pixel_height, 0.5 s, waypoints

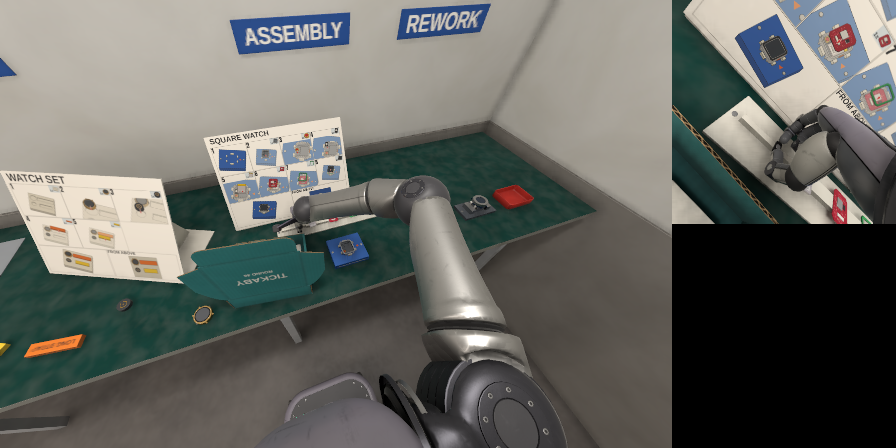R -132 601 477, -8 100 -3, -32 0 95, 5, tips 15 25 90, 16 49 91, 5 37 61, -8 34 54. Base. Head -19 51. Camera 615, 0 78 63, 100 0 0

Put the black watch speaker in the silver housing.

R296223028500500500495t500504499i501496498m500500494r500500495 B500500500
